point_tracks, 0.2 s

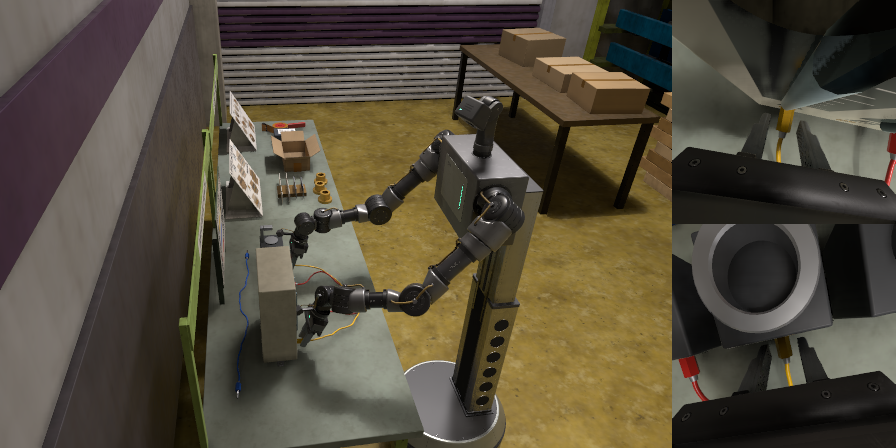R -193 171 2289, -31 83 47, -16 -53 83, 36. L -117 409 1915, -44 79 42, -16 -53 83, 36. Base. Camera 1429, 2 -84 -54
0: (297.5, 240.4, 2.233)
1: (290.3, 267.2, 2.266)
2: (289.1, 259.4, 2.313)
10: (316.5, 313.7, 1.865)
11: (301.2, 332.5, 1.938)
12: (303.0, 343.7, 1.892)
base: (0.000, 0.000, 0.000)

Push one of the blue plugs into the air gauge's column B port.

0: (299.4, 236.3, 2.225)
1: (292.2, 263.3, 2.258)
2: (291.0, 255.5, 2.305)
10: (321.0, 308.3, 1.852)
11: (305.3, 327.6, 1.925)
12: (307.5, 338.7, 1.878)
